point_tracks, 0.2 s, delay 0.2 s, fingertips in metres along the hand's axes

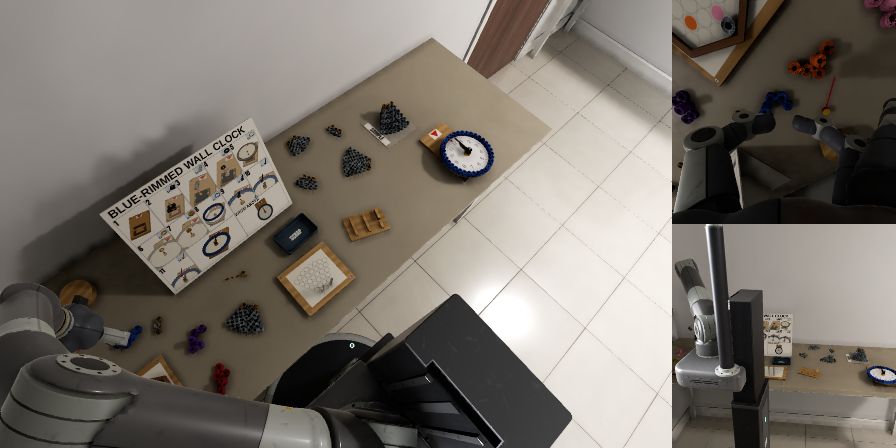R -552 271 902, -6 43 90, -99 -11 -2, 20, tips 0 -23 157, 30 125 157, 0 21 160, -30 124 157. Base. Camera 1049, 8 -43 -90
0: (73.2, 328.6, 0.794)
1: (109.8, 338.7, 0.902)
2: (92.8, 336.9, 0.901)
3 thumb: (0.000, -0.023, 0.157)
4 index: (0.030, 0.125, 0.157)
5 middle: (0.000, 0.021, 0.160)
6 ring: (-0.030, 0.124, 0.157)
base: (0.000, 0.000, 0.000)

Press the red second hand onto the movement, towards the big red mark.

0: (45.5, 319.6, 0.812)
1: (84.6, 327.6, 0.924)
2: (66.5, 331.7, 0.917)
3 thumb: (0.000, -0.023, 0.158)
base: (0.000, 0.000, -0.001)
